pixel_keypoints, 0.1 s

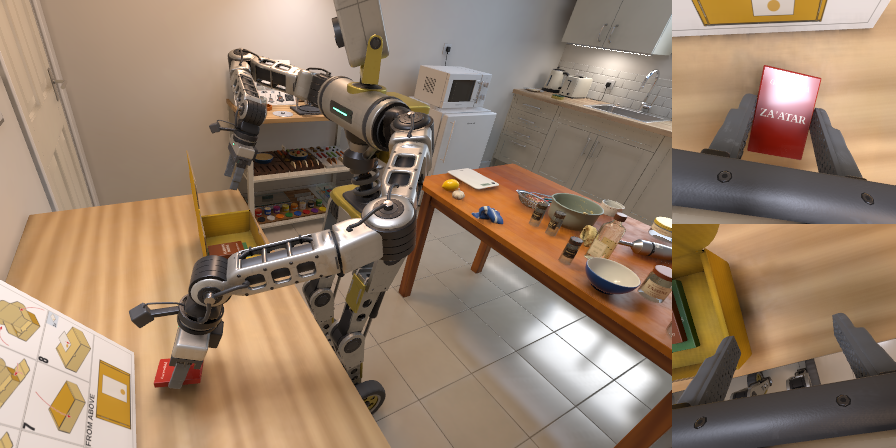R -315 -136 1057, -40 84 36, -41 -52 75, 84. L -277 253 623, -43 80 42, -18 -53 83, 49. Base. Camera 1466, 10 -85 -53

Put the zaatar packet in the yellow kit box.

R407377500398443500392421500 L358615462344667463337712467 B500500500
